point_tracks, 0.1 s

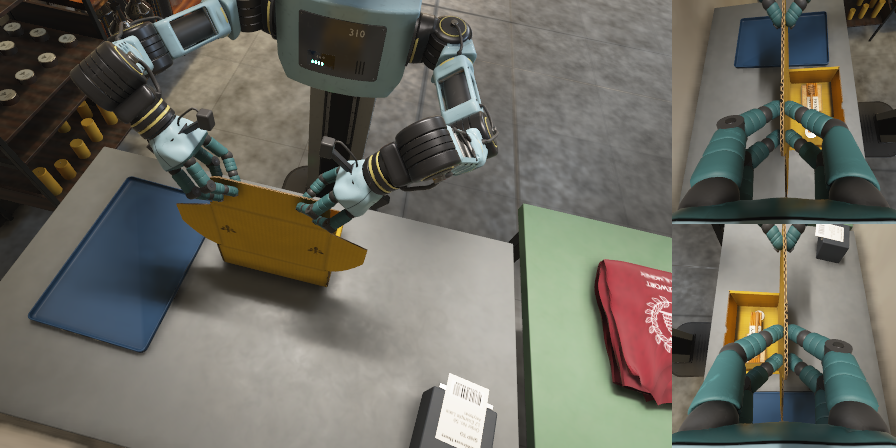R -184 -59 636, 54 62 57, -21 75 -62, 0, tips 19 -7 131, 19 9 131, -19 8 131, -19 -8 131. L -39 -24 628, -71 32 63, 21 -75 63, 0, tips 19 6 130, 19 -7 131, -19 -6 130, -19 7 130. Base. Camera 1603, 9 -53 -85
0: (168.0, 133.2, 0.567)
1: (226.9, 183.5, 0.642)
2: (222.2, 191.8, 0.629)
3: (0.019, -0.007, 0.131)
4: (0.019, 0.009, 0.131)
5: (-0.019, 0.008, 0.131)
6: (-0.019, -0.008, 0.131)
10: (366.9, 179.9, 0.553)
11: (313.0, 204.2, 0.635)
12: (310.0, 213.0, 0.622)
13: (0.019, 0.006, 0.130)
14: (0.019, -0.007, 0.131)
15: (-0.019, -0.006, 0.130)
16: (-0.019, 0.007, 0.130)
base: (0.000, 0.000, 0.000)

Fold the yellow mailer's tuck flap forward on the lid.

0: (178.7, 121.3, 0.591)
1: (230.9, 177.6, 0.655)
2: (226.2, 184.1, 0.640)
3: (0.019, 0.012, 0.119)
4: (0.019, -0.022, 0.111)
5: (-0.019, -0.022, 0.111)
6: (-0.019, 0.020, 0.112)
10: (370.5, 165.7, 0.577)
11: (315.8, 197.8, 0.648)
12: (313.1, 204.8, 0.633)
13: (0.019, -0.013, 0.120)
14: (0.019, 0.022, 0.111)
15: (-0.019, 0.021, 0.112)
16: (-0.019, -0.021, 0.112)
